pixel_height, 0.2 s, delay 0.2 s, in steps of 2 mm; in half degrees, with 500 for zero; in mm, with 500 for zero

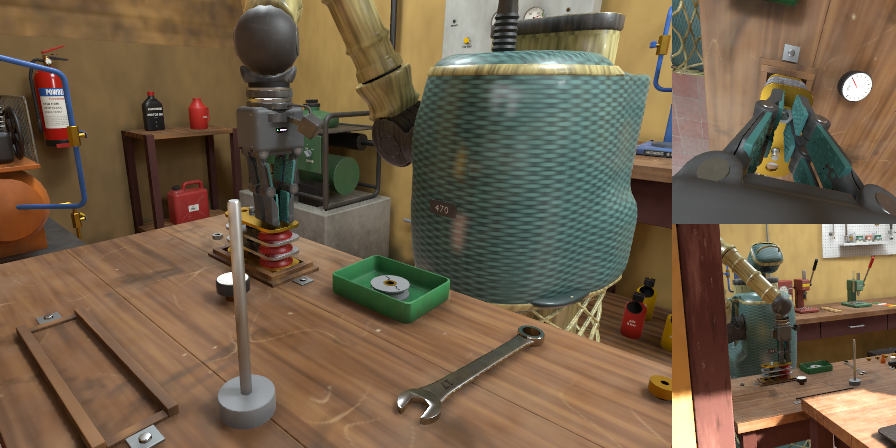R -91 177 635, 0 100 0, -77 0 -63, 12. Camera 1075, 0 30 95, 100 0 0

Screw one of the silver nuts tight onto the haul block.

R273207450500540500514
